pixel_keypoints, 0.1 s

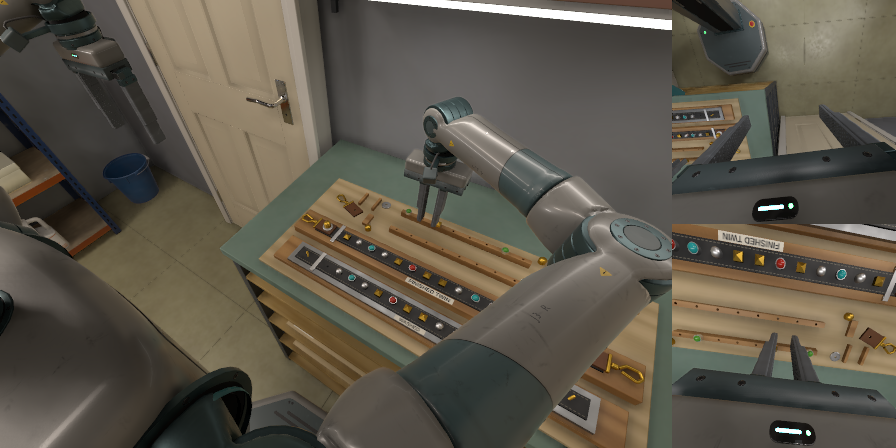R 222 -15 783, 7 67 74, -82 -38 43, 25. L -413 -197 670, 8 67 74, -85 -33 40, 128. Base. Camera 666, -8 -66 -74

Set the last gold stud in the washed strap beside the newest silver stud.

R610428521610489520593479519 L265268500 B500500500
